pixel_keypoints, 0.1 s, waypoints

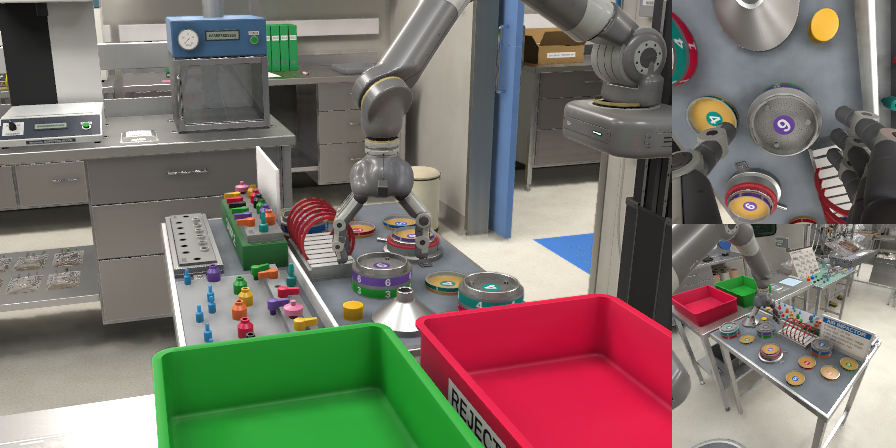R 84 43 1381, 2 95 31, -100 -1 9, 119, tips 0 -72 176, 30 70 178, 0 70 178, -30 70 178. Base. Camera 539, -1 -95 -30

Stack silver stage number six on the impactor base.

R545456506580551505509549505t500505500i500496500m500496500r500495500 B500500500
